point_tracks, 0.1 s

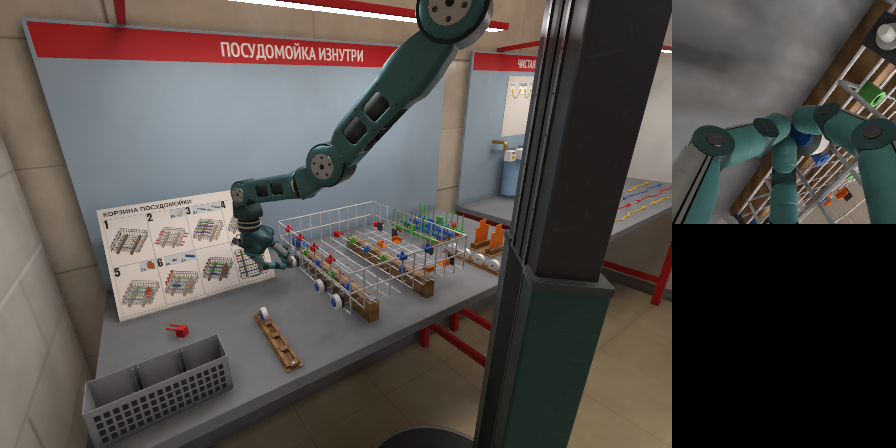R -154 117 955, 53 64 55, 68 -72 18, 7, tips 0 -4 152, 14 8 153, -13 8 153. Base. Camera 505, -4 -94 -34
0: (255.2, 237.7, 0.889)
1: (279.3, 266.3, 0.953)
2: (285.8, 259.5, 0.957)
3: (0.000, -0.004, 0.152)
4: (0.014, 0.008, 0.153)
5: (-0.013, 0.008, 0.153)
base: (0.000, 0.000, 0.000)

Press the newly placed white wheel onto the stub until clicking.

0: (255.2, 237.6, 0.889)
1: (280.1, 265.4, 0.953)
2: (285.0, 260.3, 0.957)
4: (0.009, 0.005, 0.153)
5: (-0.008, 0.005, 0.153)
base: (0.000, 0.000, -0.001)
